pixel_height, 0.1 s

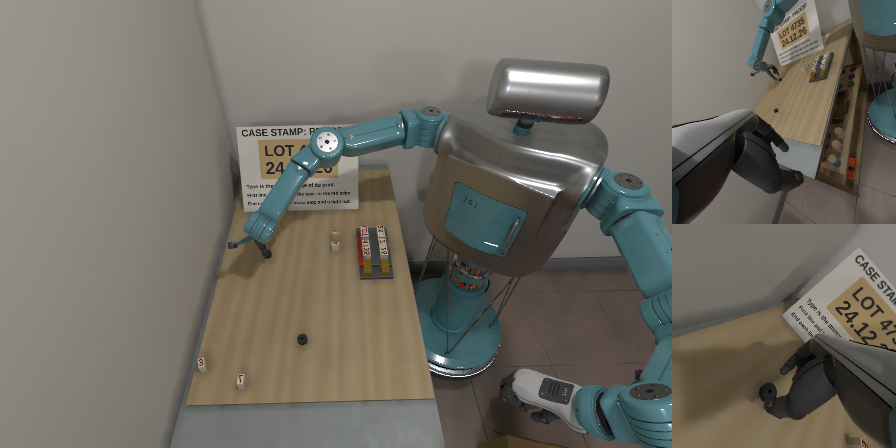R -240 868 743, 0 100 0, -20 0 98, 25, tips 15 19 124, 15 74 126, 7 44 74. L 308 664 203, 3 100 1, 80 -2 -60, 21, tips 15 -22 125, 15 -72 126, 7 -43 74. Base. Camera 925, -1 72 70, 100 1 0

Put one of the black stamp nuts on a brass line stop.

R265247049t500500500m500500500 L521406261500500500499t500500500i500500500m500500500 B500500500
